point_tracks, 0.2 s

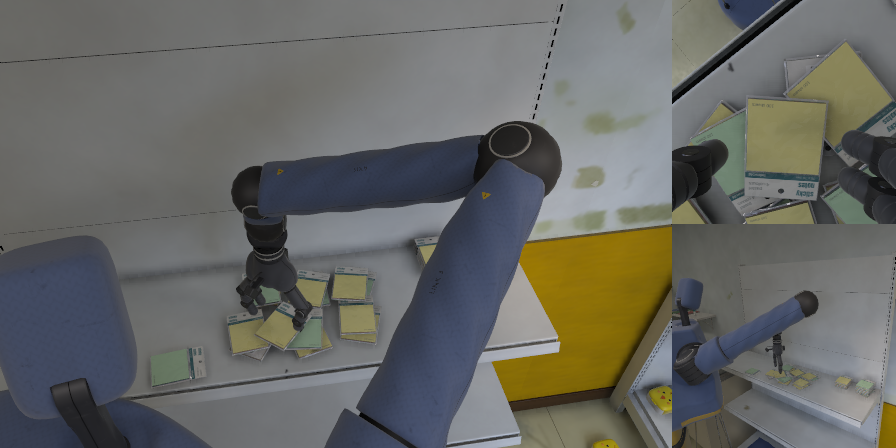R -126 189 1270, 1 74 67, -86 -34 39, 86, tips 0 -54 177, 15 53 178, -15 54 178. Base. Camera 1082, -1 -74 -67
0: (271.2, 273.4, 1.189)
1: (296.7, 321.7, 1.249)
2: (256.1, 302.1, 1.290)
3: (0.000, -0.054, 0.177)
4: (0.015, 0.053, 0.178)
5: (-0.015, 0.054, 0.178)
base: (0.000, 0.000, 0.000)

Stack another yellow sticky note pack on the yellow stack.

0: (270.7, 273.2, 1.189)
1: (296.3, 321.5, 1.249)
2: (255.6, 301.9, 1.290)
3: (0.000, -0.055, 0.177)
